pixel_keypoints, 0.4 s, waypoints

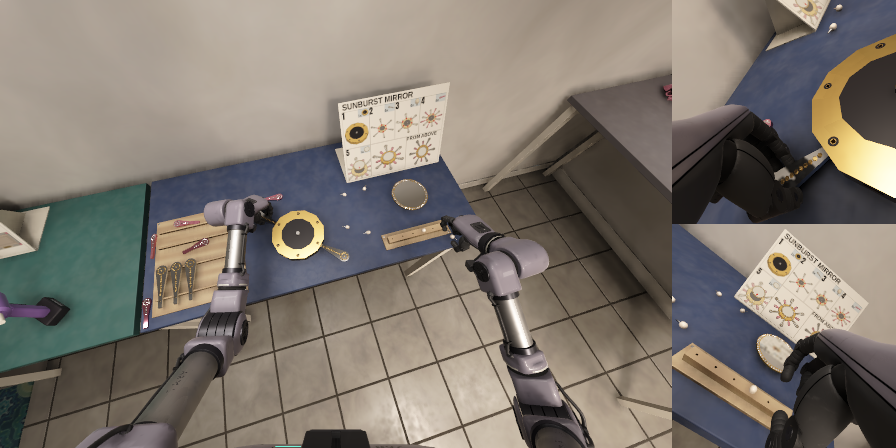R 351 38 698, -3 29 96, -26 -93 27, 19, tips 15 23 108, 23 70 110, 5 43 74, -11 40 66, -27 38 59. L -270 -24 859, -1 43 90, -46 80 -39, 23, tips 15 -27 124, 22 -63 126, 5 -66 125, -12 -43 56, -28 -40 51. Base. Head 0 66. Camera 786, 0 -41 -91

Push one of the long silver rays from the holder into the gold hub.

R634501500613523502609510498t500500500i500500500m500500500r500500500l500500499 L420466500427494503431485498t500501500i500499500m500499500r500501501l500501501 B500500500
